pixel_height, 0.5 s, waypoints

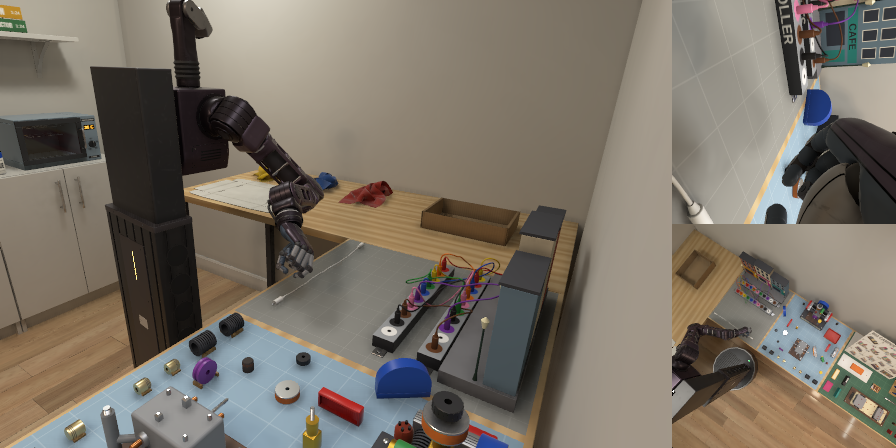R -93 423 802, -36 75 -55, 83 0 -55, 8, tips 15 25 90, 15 55 91, 5 37 62, -9 34 55, -18 33 50. Base. Camera 490, 1 35 94, 100 -3 0

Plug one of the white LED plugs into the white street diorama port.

R277288033497498502500t500499501i500499500m500500500r500500501l501500499 B500500500
